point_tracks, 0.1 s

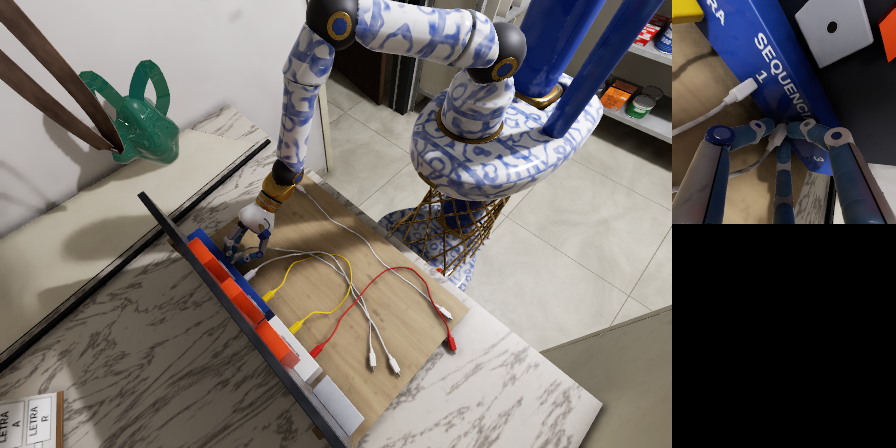R -254 78 796, -56 81 19, -82 -56 -5, 20, tips 0 -21 146, 11 6 143, -18 10 146. Base. Camera 772, -6 -52 -85
0: (258.4, 215.3, 0.773)
1: (240.2, 258.5, 0.797)
2: (227.0, 249.7, 0.795)
3: (0.000, -0.021, 0.146)
4: (0.011, 0.006, 0.143)
5: (-0.018, 0.010, 0.146)
base: (0.000, 0.000, 0.000)

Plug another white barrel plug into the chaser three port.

0: (258.4, 215.3, 0.773)
1: (241.4, 259.3, 0.797)
2: (225.8, 248.9, 0.795)
4: (0.018, 0.010, 0.146)
5: (-0.019, 0.011, 0.147)
